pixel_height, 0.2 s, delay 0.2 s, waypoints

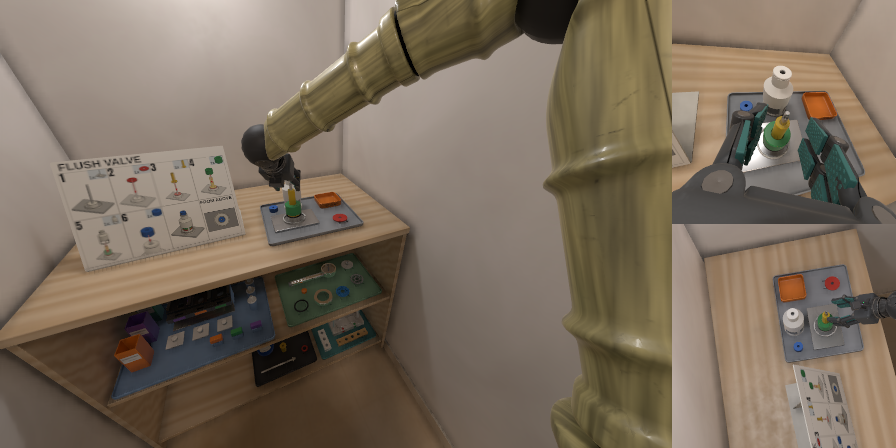R -155 275 668, 1 66 75, 100 0 -2, 52. Base. Camera 450, 0 54 84, 100 0 0

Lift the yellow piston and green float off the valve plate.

R286183170499500500500 B500500500
